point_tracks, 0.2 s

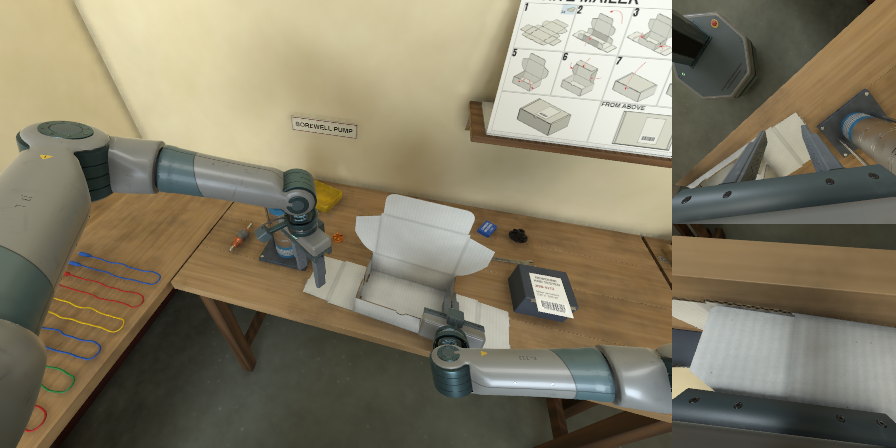R 298 190 786, 33 -31 89, -93 -26 25, 2. L -62 122 753, 4 70 71, -65 -52 55, 63. Base. Camera 729, 0 -71 -71
0: (449.6, 323.8, 0.679)
1: (453.4, 297.2, 0.784)
2: (444.8, 294.5, 0.789)
10: (304.5, 239.9, 0.668)
11: (300.3, 261.9, 0.776)
12: (320.6, 282.1, 0.730)
base: (0.000, 0.000, 0.000)

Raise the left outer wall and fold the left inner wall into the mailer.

0: (448.9, 324.7, 0.683)
1: (452.4, 298.2, 0.787)
2: (444.5, 295.7, 0.793)
10: (295.1, 238.7, 0.693)
11: (288.7, 262.2, 0.796)
12: (312.8, 277.8, 0.759)
